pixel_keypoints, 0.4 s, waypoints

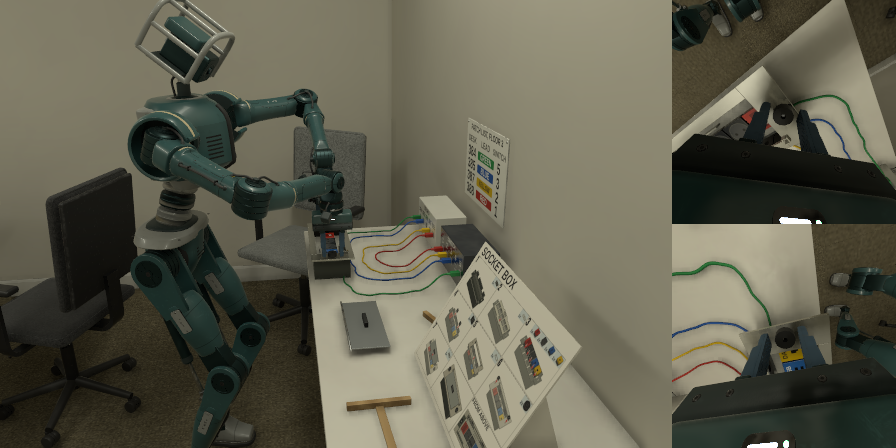R -9 80 1666, 3 94 33, -100 5 -5, 38. L -33 -13 1933, 3 94 34, 69 -26 68, 38. Base. Camera 728, -3 -94 -34

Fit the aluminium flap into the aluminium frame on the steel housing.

R499470466509530466491532466 L491408498497457499486463497 B500500500
